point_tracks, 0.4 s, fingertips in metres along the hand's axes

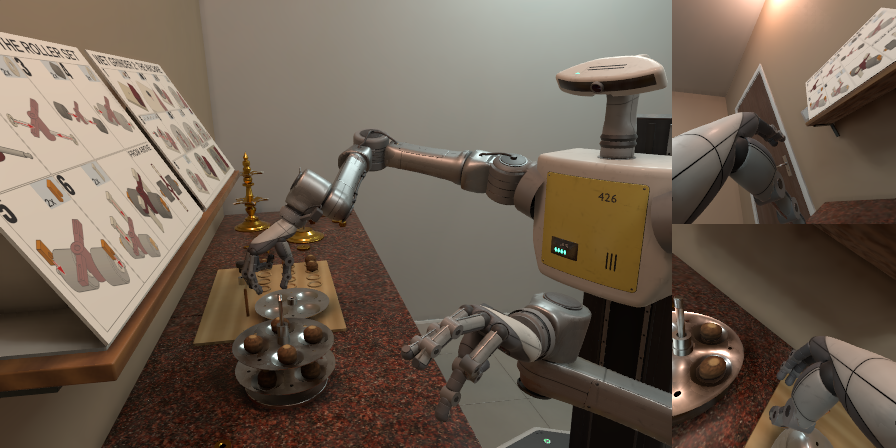R -146 137 1069, 7 98 20, -97 11 -22, 39, tips 14 23 134, 25 78 136, 7 78 136, -11 43 71. L 105 177 533, -74 60 -30, 32 71 63, 104, tips 9 10 133, 25 -111 135, 7 -113 136, -11 -44 71. Base. Camera 558, -5 -96 -27
0: (265.0, 232.1, 1.045)
1: (283.2, 282.2, 1.075)
2: (257.0, 285.9, 1.062)
3 thumb: (0.014, 0.023, 0.134)
4 index: (0.025, 0.078, 0.136)
5 middle: (0.007, 0.078, 0.136)
6 ring: (-0.011, 0.043, 0.071)
10: (497.2, 311.0, 0.569)
11: (438.6, 406.5, 0.572)
12: (417.5, 351.4, 0.494)
13 thumb: (0.009, 0.010, 0.133)
14 index: (0.025, -0.111, 0.135)
15 middle: (0.007, -0.113, 0.136)
16 ring: (-0.011, -0.044, 0.071)
base: (0.000, 0.000, 0.000)

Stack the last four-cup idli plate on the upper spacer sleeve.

0: (279.2, 228.8, 1.163)
1: (295.1, 274.5, 1.190)
2: (271.5, 276.6, 1.185)
3 thumb: (0.015, 0.023, 0.134)
10: (496.9, 310.9, 0.570)
11: (438.5, 406.5, 0.573)
12: (417.4, 351.4, 0.494)
14 index: (0.026, -0.113, 0.135)
15 middle: (0.006, -0.113, 0.136)
